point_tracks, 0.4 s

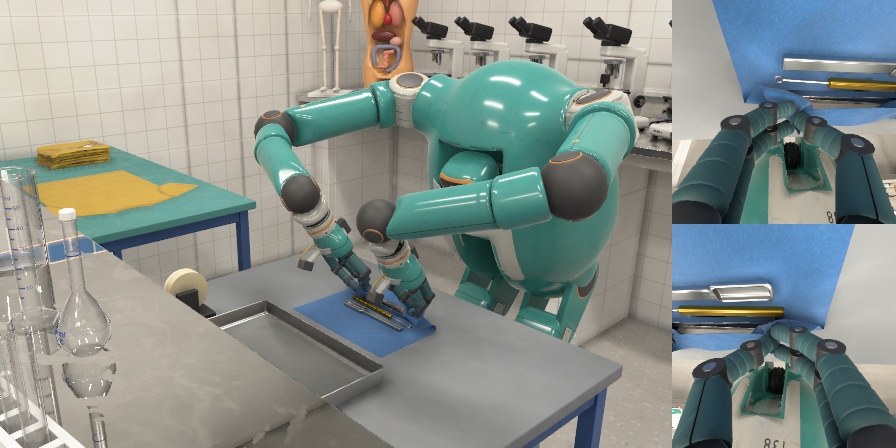R 45 115 1306, 47 72 51, -60 -16 79, 0, tips 0 -17 144, 12 -5 144, -12 -4 145. L 149 152 1192, 35 67 66, -67 -31 67, 0, tips 0 17 144, 12 4 144, -12 4 145. Base. Camera 556, -1 -95 -31
0: (329.0, 237.6, 1.245)
1: (360.4, 281.2, 1.298)
2: (354.2, 278.9, 1.314)
3: (0.000, -0.017, 0.144)
4: (0.012, -0.005, 0.144)
5: (-0.012, -0.004, 0.145)
10: (397.7, 264.8, 1.114)
11: (412.2, 303.7, 1.199)
12: (420.4, 308.0, 1.186)
13: (0.000, 0.017, 0.144)
14: (0.012, 0.004, 0.144)
15: (-0.012, 0.004, 0.145)
base: (0.000, 0.000, 0.000)

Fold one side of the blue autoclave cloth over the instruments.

0: (329.0, 237.7, 1.245)
1: (363.4, 282.5, 1.290)
2: (351.1, 277.9, 1.322)
3: (0.000, -0.022, 0.145)
4: (0.012, 0.019, 0.146)
5: (-0.012, 0.016, 0.147)
10: (397.7, 264.8, 1.114)
11: (408.2, 301.8, 1.205)
12: (424.4, 310.2, 1.179)
13: (0.000, 0.022, 0.145)
14: (0.012, -0.018, 0.147)
15: (-0.012, -0.016, 0.147)
